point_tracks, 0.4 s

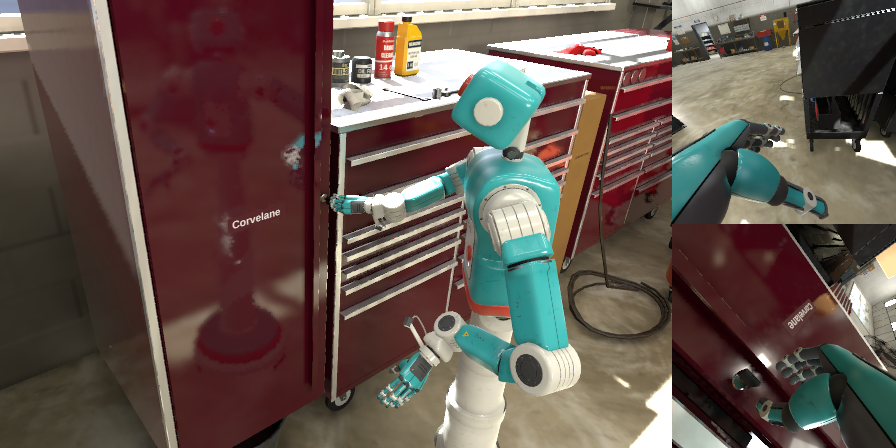R 11 -59 1429, -51 -31 80, -86 23 -46, 30, tips 9 11 82, 14 51 83, 3 51 82, -8 51 81, -19 52 72. L 100 310 1006, -65 54 54, 35 -42 84, 63, tips 10 8 81, 14 -69 82, 3 -70 83, -8 -70 80, -19 -69 68. Camera 1610, 3 -89 -46
0: (363.0, 214.6, 1.332)
1: (346.7, 199.8, 1.440)
2: (331.1, 203.6, 1.417)
3: (0.009, 0.011, 0.082)
4: (0.014, 0.051, 0.083)
5: (0.003, 0.051, 0.082)
6: (-0.008, 0.051, 0.081)
7: (-0.019, 0.052, 0.072)
10: (432.8, 358.0, 0.941)
11: (391.9, 368.9, 1.041)
12: (380.5, 398.0, 0.971)
13: (0.010, 0.008, 0.081)
14: (0.014, -0.069, 0.082)
15: (0.003, -0.070, 0.083)
16: (-0.008, -0.070, 0.080)
17: (-0.019, -0.069, 0.068)

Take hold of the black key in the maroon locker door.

0: (353.5, 216.6, 1.365)
1: (336.0, 201.6, 1.469)
2: (325.0, 204.2, 1.452)
3: (0.010, 0.017, 0.082)
4: (0.014, 0.042, 0.083)
5: (0.003, 0.043, 0.082)
6: (-0.008, 0.041, 0.081)
7: (-0.018, 0.043, 0.072)
10: (432.6, 358.0, 0.942)
11: (391.7, 368.8, 1.041)
12: (380.4, 398.0, 0.971)
